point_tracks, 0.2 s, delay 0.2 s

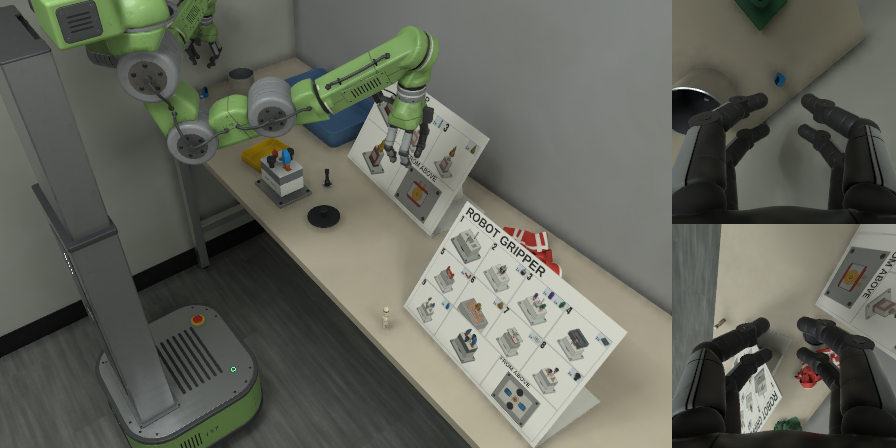R 156 -155 1357, 1 74 68, 55 -57 61, 27, tips 19 -21 146, 18 21 147, -18 22 147, -18 -21 147. L -449 -555 2054, -17 63 76, -98 -20 -6, 32, tips 19 24 146, 18 -24 146, -18 -23 146, -18 24 147. Base. Camera 1124, -1 -74 -68
0: (408.7, 107.3, 1.276)
1: (399.5, 159.0, 1.343)
2: (409.5, 148.6, 1.372)
3: (0.019, -0.021, 0.146)
4: (0.018, 0.021, 0.147)
5: (-0.018, 0.022, 0.147)
6: (-0.018, -0.021, 0.147)
10: (202.6, 28.0, 1.963)
11: (194.7, 57.3, 2.052)
12: (210.1, 60.6, 2.055)
13: (0.019, 0.024, 0.146)
14: (0.018, -0.024, 0.146)
15: (-0.018, -0.023, 0.146)
16: (-0.018, 0.024, 0.147)
base: (0.000, 0.000, 0.000)

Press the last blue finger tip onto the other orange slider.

0: (408.8, 107.4, 1.276)
1: (399.6, 159.1, 1.343)
2: (409.7, 148.7, 1.372)
3: (0.019, -0.022, 0.146)
4: (0.018, 0.021, 0.146)
10: (201.9, 33.8, 1.980)
11: (193.2, 63.4, 2.065)
12: (208.9, 64.0, 2.079)
15: (-0.018, -0.024, 0.146)
16: (-0.018, 0.024, 0.146)
